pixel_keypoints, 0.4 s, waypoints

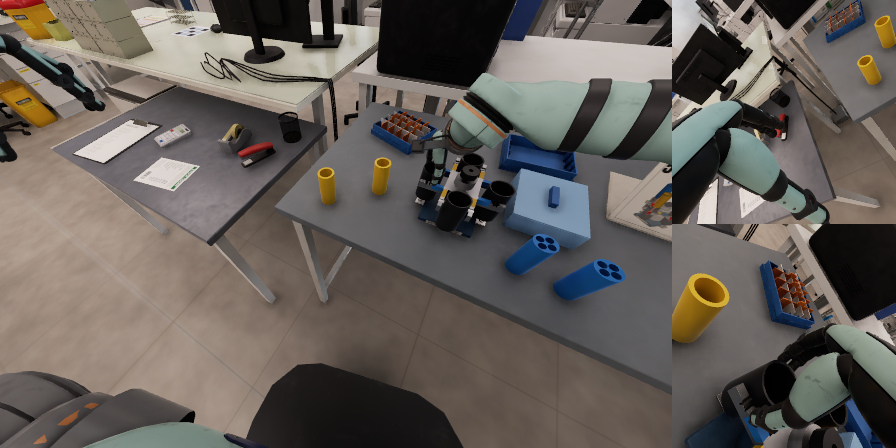R 212 -118 487, 9 59 80, 14 -80 58, 52, tips 13 6 105, 18 71 105, 3 71 106. L -309 -109 243, 6 59 80, -26 78 -56, 81, tips 13 10 103, 18 -89 104, 3 -90 105. Base. Camera 438, -5 -59 -80

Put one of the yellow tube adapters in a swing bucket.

R612325479596428478593393488t500499500i500501500m500501500 L089114500 B500500500
